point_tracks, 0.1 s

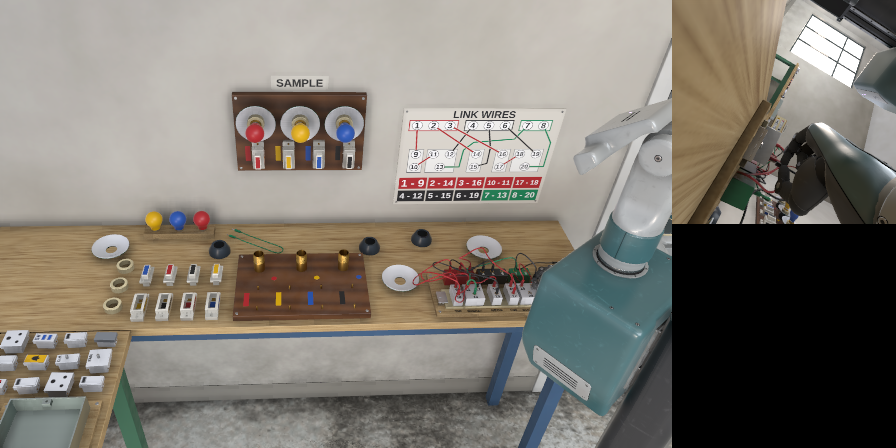R 482 130 1454, -88 -16 44, -45 52 -72, 0, tips 17 39 107, 19 53 109, 7 46 62, -10 44 56, -23 42 50. Base. Camera 1916, 3 -78 -63
0: (582.4, 285.8, 1.402)
1: (531.3, 273.5, 1.462)
2: (529.6, 278.2, 1.447)
3: (0.017, 0.039, 0.107)
4: (0.019, 0.053, 0.109)
5: (0.007, 0.046, 0.062)
6: (-0.010, 0.044, 0.056)
7: (-0.023, 0.042, 0.050)
base: (0.000, 0.000, 0.000)

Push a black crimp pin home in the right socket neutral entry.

0: (582.6, 286.4, 1.402)
1: (531.5, 274.1, 1.462)
2: (529.8, 278.8, 1.448)
3: (0.019, 0.054, 0.098)
4: (0.022, 0.038, 0.098)
5: (0.007, 0.046, 0.061)
6: (-0.010, 0.044, 0.055)
7: (-0.022, 0.042, 0.050)
